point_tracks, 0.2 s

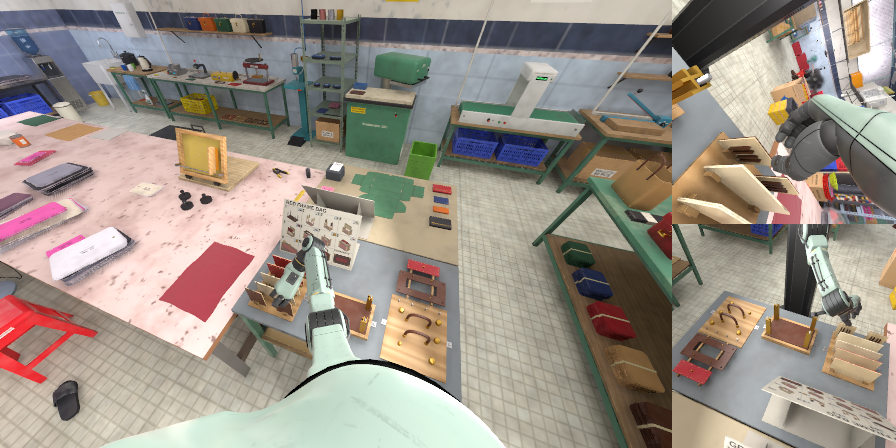R -223 296 913, -51 55 67, -30 61 -73, 24, tips 20 35 148, 31 78 150, 8 78 149, -13 48 80. Base. Head 23 46. Camera 1009, 0 -70 -72
0: (291.4, 285.0, 0.833)
1: (282.8, 291.2, 0.929)
2: (277.7, 300.3, 0.897)
3: (0.020, 0.035, 0.148)
4: (0.031, 0.078, 0.150)
5: (0.008, 0.078, 0.149)
6: (-0.013, 0.048, 0.080)
base: (0.000, 0.000, 0.000)
head: (0.401, 0.798)

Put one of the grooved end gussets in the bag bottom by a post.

0: (291.6, 286.9, 0.841)
1: (283.2, 292.7, 0.937)
2: (278.2, 301.8, 0.905)
4: (0.031, 0.077, 0.150)
5: (0.008, 0.077, 0.149)
6: (-0.013, 0.048, 0.079)
